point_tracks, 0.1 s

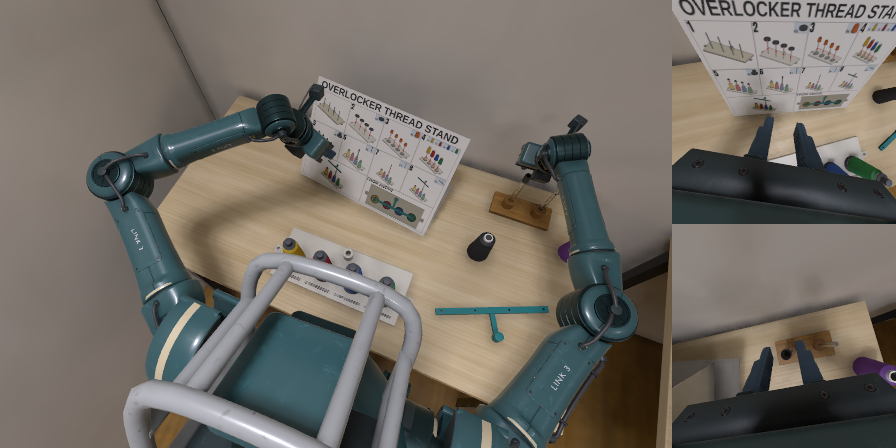R 480 -136 893, 24 0 97, 91 34 -22, 32. L -26 -173 856, 39 10 91, 66 66 -36, 29. Base. Camera 963, -5 -44 -90
0: (550.0, 158.3, 0.776)
1: (522.7, 163.4, 0.899)
2: (545.1, 170.1, 0.887)
10: (299.0, 131.3, 0.746)
11: (330.9, 154.5, 0.847)
12: (317.2, 142.0, 0.864)
base: (0.000, 0.000, 0.000)

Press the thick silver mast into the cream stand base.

0: (544.7, 164.8, 0.793)
1: (518.6, 169.0, 0.915)
2: (540.6, 175.6, 0.904)
